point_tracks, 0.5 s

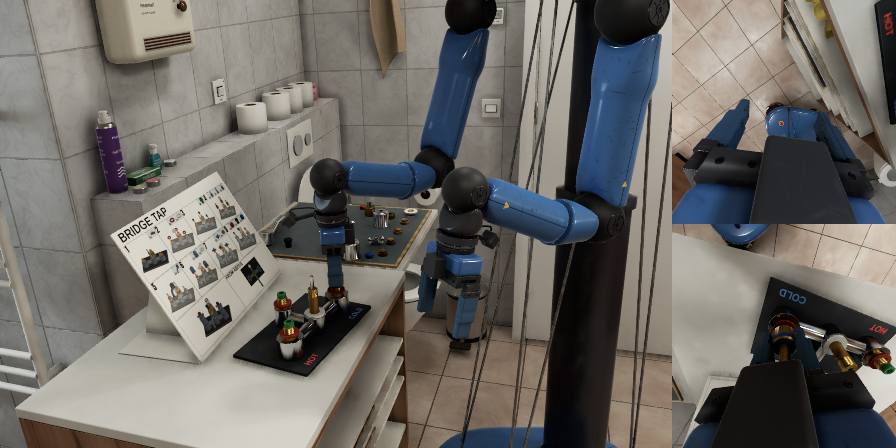R -1 113 1320, 6 93 36, 4 35 -93, 32. L 182 159 1049, -11 96 27, -44 -29 85, 94. Base. Camera 1564, -7 -93 -36
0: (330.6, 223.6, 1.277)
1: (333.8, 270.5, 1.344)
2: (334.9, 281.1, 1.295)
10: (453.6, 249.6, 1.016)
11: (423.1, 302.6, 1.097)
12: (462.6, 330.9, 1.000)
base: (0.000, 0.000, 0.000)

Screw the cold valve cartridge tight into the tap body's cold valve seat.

0: (330.4, 226.2, 1.278)
1: (339.4, 274.3, 1.337)
2: (329.0, 282.1, 1.305)
10: (453.7, 249.5, 1.016)
11: (423.2, 302.5, 1.097)
12: (462.7, 330.7, 1.001)
